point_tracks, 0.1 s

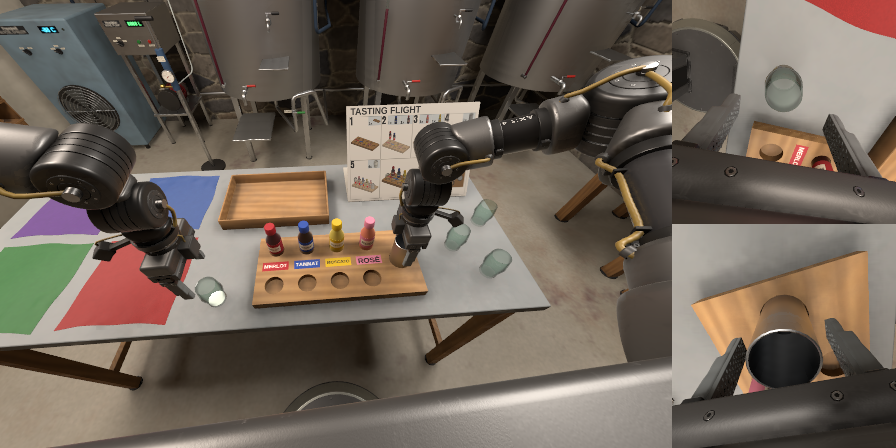R 177 61 643, 0 63 77, 3 77 -63, 80. L -307 107 531, 0 63 77, -12 -77 63, 85. Base. Camera 618, 0 -63 -77
0: (414.4, 216.0, 0.551)
1: (399.2, 231.0, 0.675)
2: (407.0, 263.0, 0.612)
10: (162.1, 240.4, 0.438)
11: (197.9, 252.1, 0.564)
12: (186.0, 295.9, 0.498)
base: (0.000, 0.000, 0.000)

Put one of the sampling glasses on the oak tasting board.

0: (414.4, 216.1, 0.551)
1: (399.2, 231.1, 0.675)
2: (407.1, 263.1, 0.612)
10: (162.1, 240.4, 0.438)
11: (197.9, 252.1, 0.564)
12: (186.0, 296.0, 0.498)
